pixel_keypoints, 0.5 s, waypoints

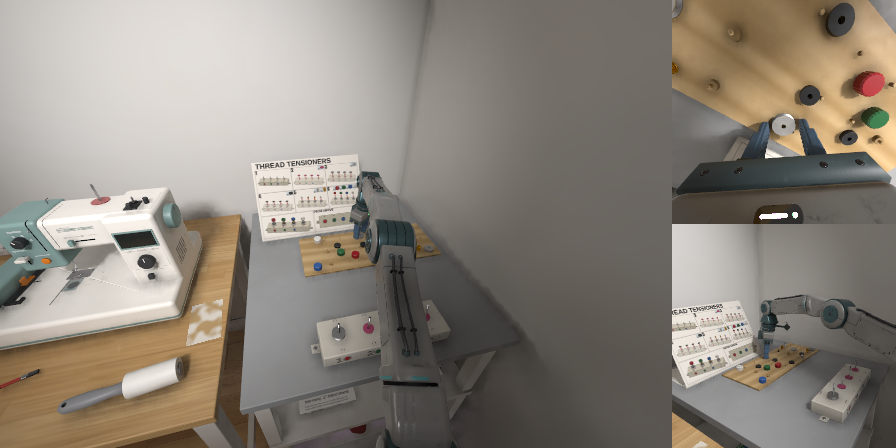R 94 34 1008, -8 79 61, -60 45 -66, 42. Base. Camera 633, 0 -82 -57

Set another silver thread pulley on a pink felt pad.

R527476503524511490521515516 B500500500
